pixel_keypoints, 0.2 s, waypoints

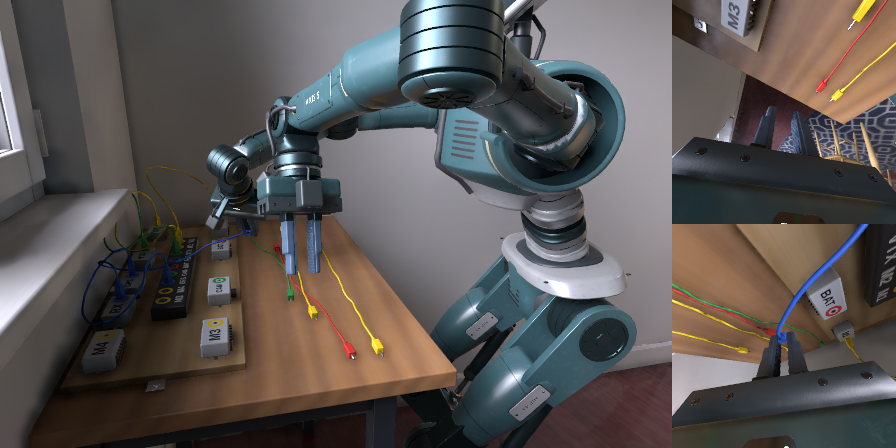R -191 13 1003, 5 59 81, -98 -12 14, 11. L -46 58 627, 5 100 -8, 89 -1 46, 23. Base. Camera 1155, 0 -95 -30

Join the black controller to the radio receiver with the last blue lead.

R400430497414492488406490488 L462433501480558500452560500 B500500500
